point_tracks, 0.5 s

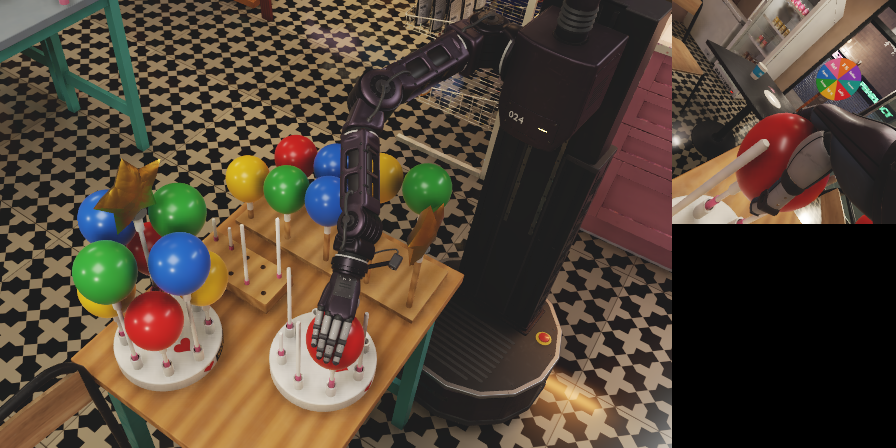R 4 202 1149, -20 86 46, -16 44 -89, 81, tips 13 -14 101, 18 97 100, 3 92 105, -11 91 102, -24 85 87. Base. Camera 1204, 4 -67 -74
0: (351.6, 282.3, 1.093)
1: (341.5, 322.5, 1.193)
2: (332.3, 356.8, 1.104)
3: (0.013, -0.014, 0.101)
4: (0.018, 0.097, 0.100)
5: (0.003, 0.092, 0.105)
6: (-0.011, 0.091, 0.102)
7: (-0.024, 0.085, 0.087)
base: (0.000, 0.000, 0.000)

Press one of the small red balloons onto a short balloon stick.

0: (351.6, 281.5, 1.092)
1: (341.6, 322.0, 1.192)
2: (332.5, 356.0, 1.103)
3: (0.013, -0.005, 0.103)
4: (0.017, 0.084, 0.105)
5: (0.004, 0.084, 0.106)
6: (-0.010, 0.089, 0.103)
7: (-0.024, 0.086, 0.087)
